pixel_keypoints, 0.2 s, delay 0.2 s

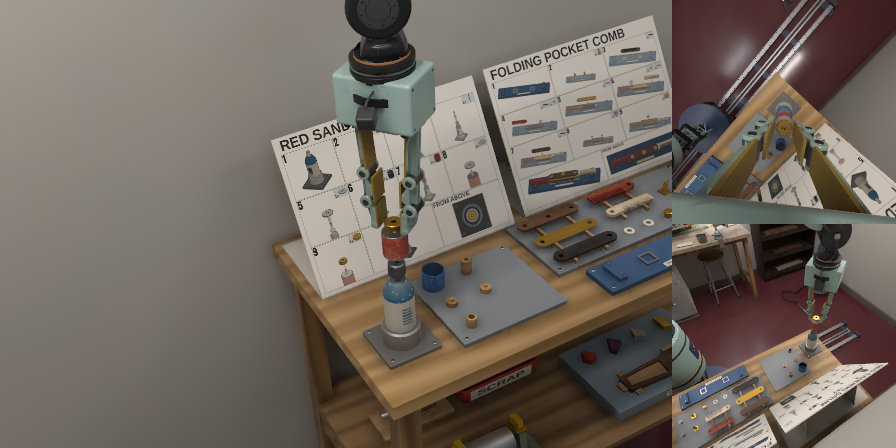R 86 -16 1275, 10 81 58, -86 -22 45, 36. Camera 994, -10 -81 -58

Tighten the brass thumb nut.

R551380500573478511537487489
